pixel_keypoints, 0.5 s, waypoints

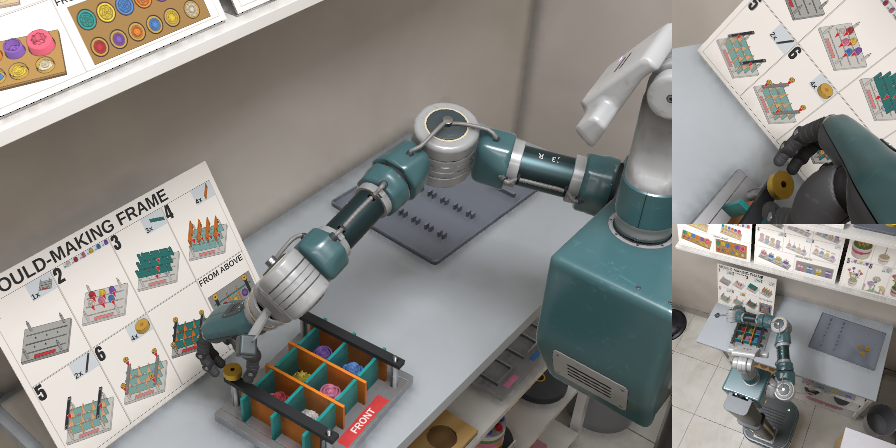R -153 215 1258, 2 78 62, -92 -23 32, 36, tips 14 21 124, 23 72 125, 4 72 125, -10 40 59, -22 40 52. Base. Camera 1034, -1 -79 -61

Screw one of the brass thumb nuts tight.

R388627502414704518377727486t501499501i501501500m502502500r500500505l501499506 B500500500
